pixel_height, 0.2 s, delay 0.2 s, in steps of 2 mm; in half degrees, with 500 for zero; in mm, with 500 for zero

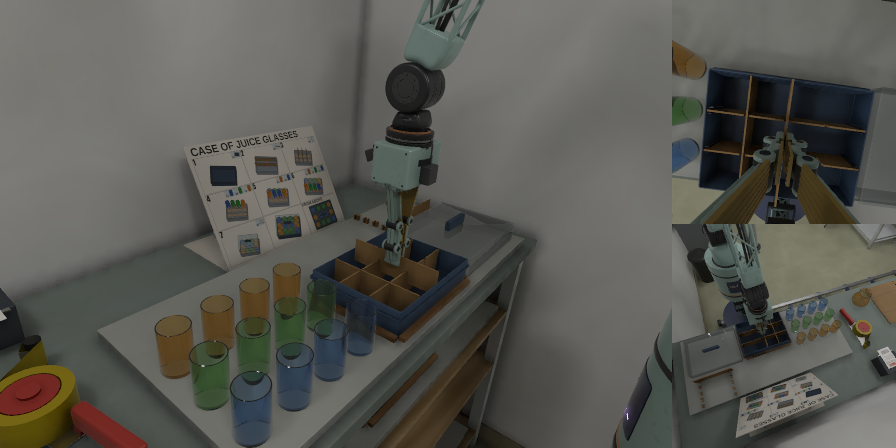R 148 421 813, 0 100 0, 64 0 77, 1. Camera 1363, 2 40 91, 100 -5 0

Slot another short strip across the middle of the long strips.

R394257466500500500499
